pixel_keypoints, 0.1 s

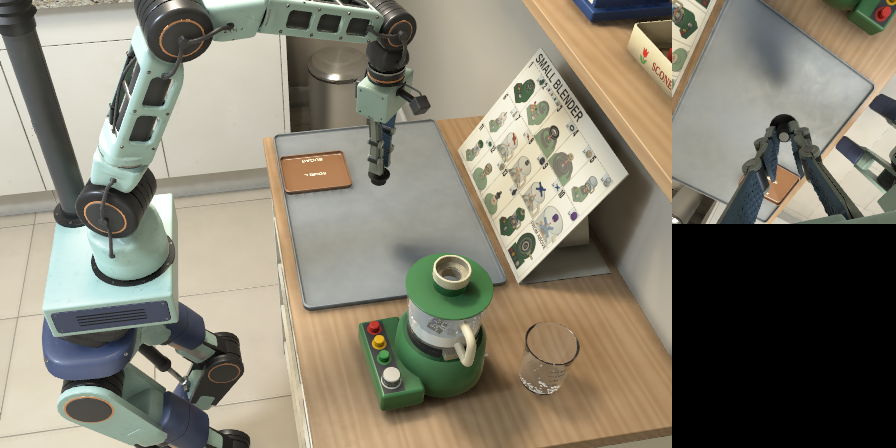R 82 -119 1365, -1 71 70, -53 59 -61, 16. Base. Camera 1080, 0 -72 -70

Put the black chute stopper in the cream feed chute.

R560335456558412455552421462 B500500500
